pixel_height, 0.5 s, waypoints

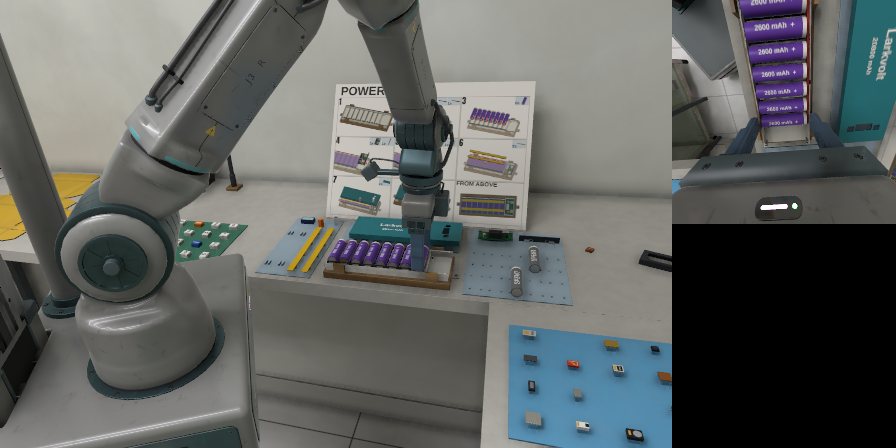R 113 457 765, 0 100 0, 29 0 96, 73. Base. Camera 501, -4 46 89, 100 8 0

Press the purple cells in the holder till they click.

R420245055500505500496 B500500500
